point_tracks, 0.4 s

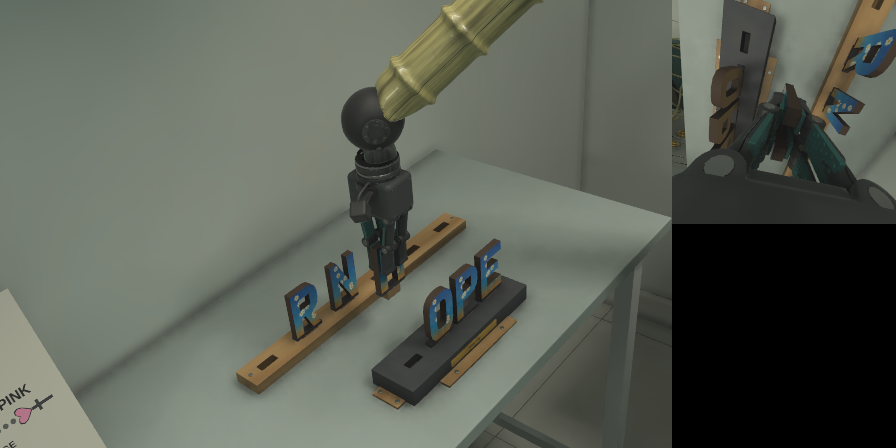R 79 49 1202, 12 83 54, -73 -29 62, 11. Camera 1704, -12 -84 -54
0: (379.4, 187.5, 1.137)
1: (394.8, 258.2, 1.193)
2: (378.9, 251.6, 1.212)

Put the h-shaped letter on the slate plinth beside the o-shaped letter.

0: (388.6, 223.8, 1.066)
1: (401.2, 296.0, 1.124)
2: (390.4, 291.2, 1.137)
